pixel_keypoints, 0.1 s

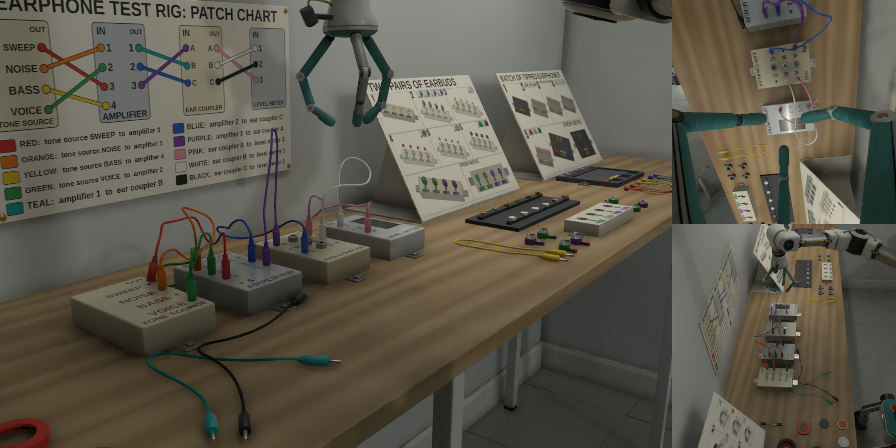R 25 -144 1051, 2 97 22, -21 -21 96, 52, tips 0 -33 177, 29 16 179, -27 16 177. Base. Camera 318, 0 -97 -25

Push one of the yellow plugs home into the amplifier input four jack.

R557241506568359510554357493t500511490i491495488m508495490 B500500500
